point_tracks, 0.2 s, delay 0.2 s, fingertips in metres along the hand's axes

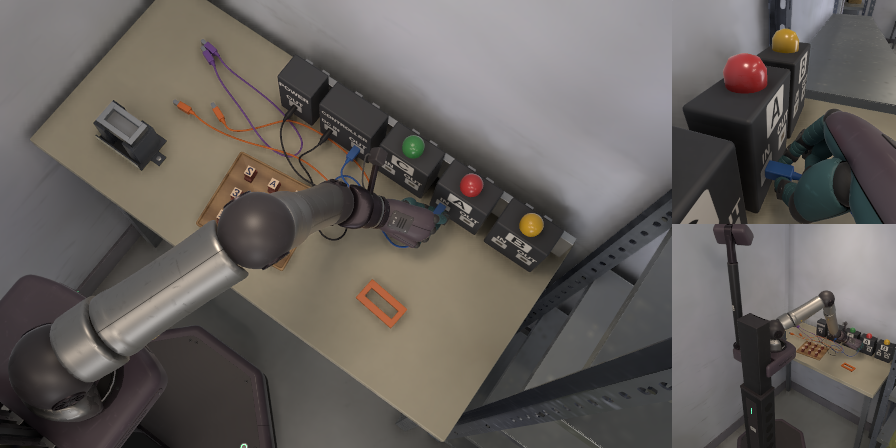R 185 -26 1481, 46 -16 87, 80 50 -33, 0, tips 11 43 121, 15 66 126, 7 45 63, -10 43 56, -22 42 50. Camera 1461, 0 -29 -96
0: (408.8, 218.9, 1.376)
1: (428.4, 206.4, 1.484)
2: (437.3, 211.6, 1.477)
3 thumb: (0.011, 0.043, 0.121)
4 index: (0.015, 0.066, 0.126)
5 middle: (0.007, 0.045, 0.063)
6 ring: (-0.010, 0.043, 0.056)
7 little: (-0.022, 0.042, 0.050)

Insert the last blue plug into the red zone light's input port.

0: (409.8, 216.5, 1.378)
1: (428.9, 203.6, 1.486)
2: (437.9, 208.6, 1.479)
3 thumb: (0.020, 0.074, 0.102)
4 index: (0.025, 0.021, 0.100)
